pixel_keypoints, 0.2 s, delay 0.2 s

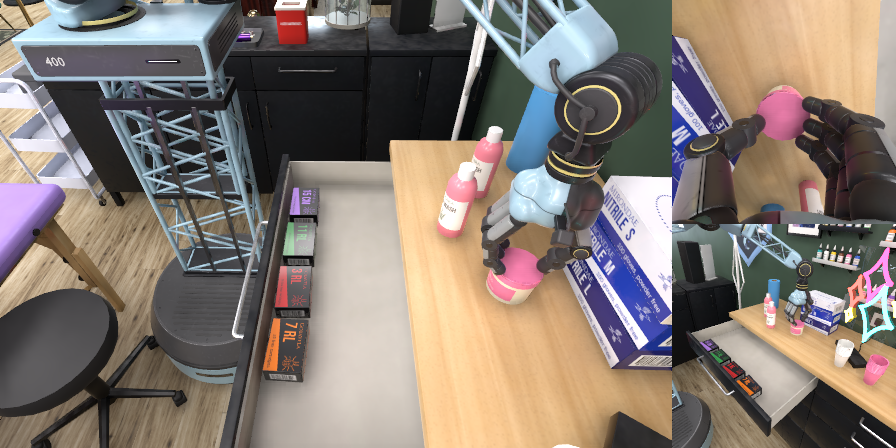R 307 53 621, 1 70 71, -94 -24 25, 50, tips 0 -37 175, 30 32 177, 0 36 174, -30 29 177. Camera 700, -1 -70 -72

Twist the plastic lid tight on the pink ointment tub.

R712460495709551495660532498t500498500i500506501m500500503r500509501
